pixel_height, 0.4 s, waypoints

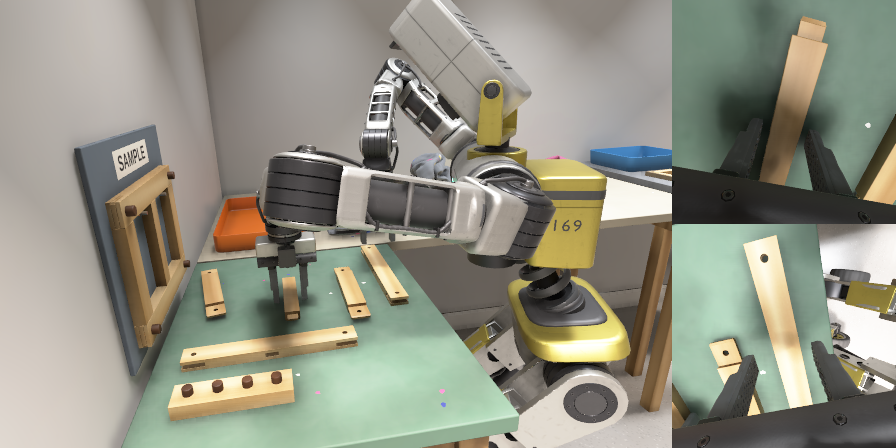R 79 327 871, 0 100 0, 99 0 15, 55. L -109 387 730, 0 100 0, 99 0 16, 44. Base. Camera 408, -2 32 95, 100 5 0

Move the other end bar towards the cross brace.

R377236081500500500500 L264264079499493504542 B500500500
